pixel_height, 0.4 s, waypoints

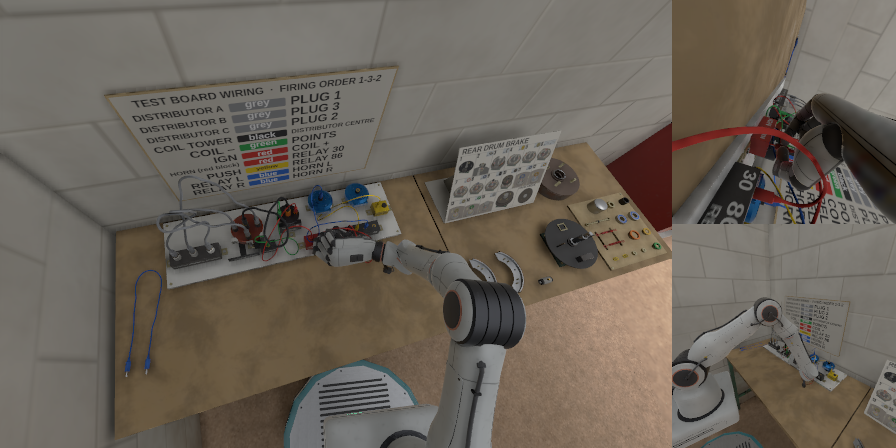R 55 914 410, -57 34 75, -81 -8 -58, 0, tips 25 52 155, 26 77 157, 9 65 89, -14 62 79, -31 60 72. Base. Camera 989, 10 89 44, 99 -11 0

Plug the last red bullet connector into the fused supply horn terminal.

R320232075500500500500t502509496i502491495m500500500r500500499l500500500
